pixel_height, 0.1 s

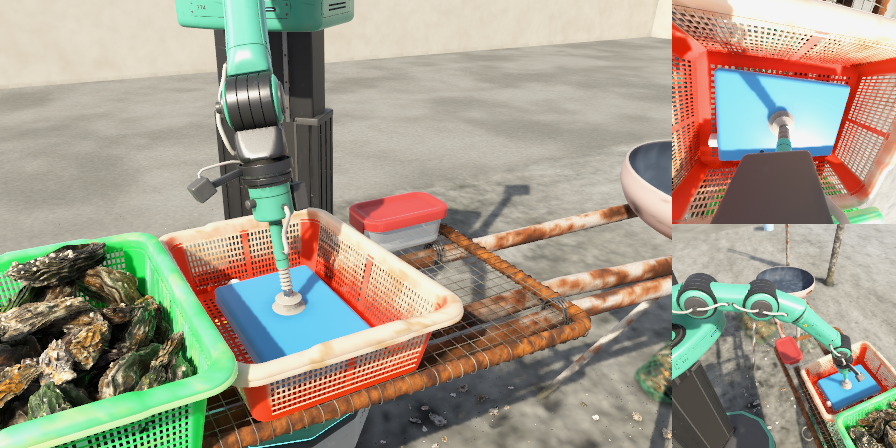R -62 415 622, 14 97 -18, 64 -23 -74, 0. Camera 449, 0 42 91, 100 0 0

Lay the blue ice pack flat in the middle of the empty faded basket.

R289310031499500499500
